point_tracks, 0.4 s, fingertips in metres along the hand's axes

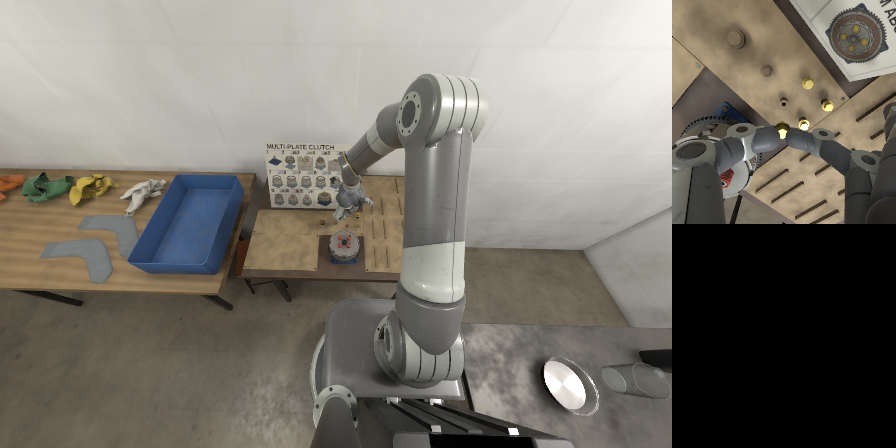R 53 -43 952, 0 54 84, 74 -57 36, 5, tips 0 -16 158, 30 110 168, 0 12 160, -30 112 168. Camera 874, 0 -55 -84
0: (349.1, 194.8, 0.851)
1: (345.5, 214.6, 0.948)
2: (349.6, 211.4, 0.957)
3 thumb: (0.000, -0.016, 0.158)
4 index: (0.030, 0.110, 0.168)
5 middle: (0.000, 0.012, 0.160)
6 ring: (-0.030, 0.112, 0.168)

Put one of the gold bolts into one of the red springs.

0: (350.3, 190.2, 0.796)
1: (348.5, 211.9, 0.892)
2: (348.3, 207.8, 0.902)
3 thumb: (0.000, -0.012, 0.156)
4 index: (0.030, 0.105, 0.172)
5 middle: (0.000, 0.006, 0.157)
6 ring: (-0.030, 0.106, 0.171)
